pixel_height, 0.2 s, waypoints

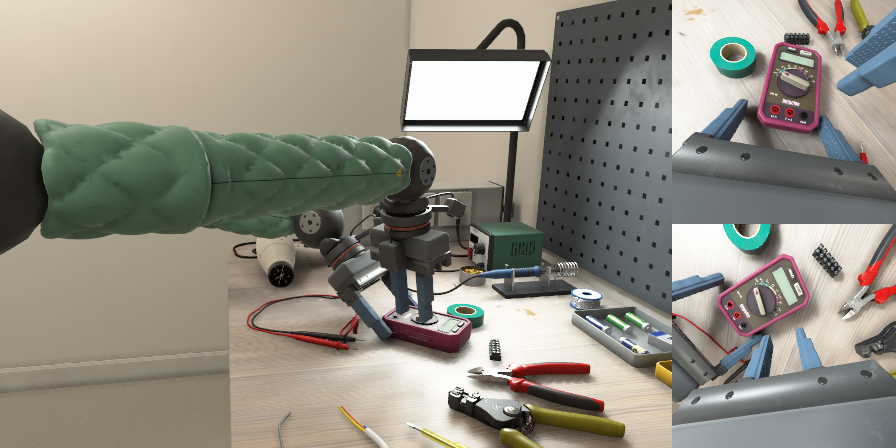R 114 323 774, 12 99 7, 67 -3 -74, 33. L 102 375 855, 63 67 -40, -54 0 -84, 97. Camera 391, 0 25 97, 100 0 0

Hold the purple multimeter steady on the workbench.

R413307068 L398318015500500500467
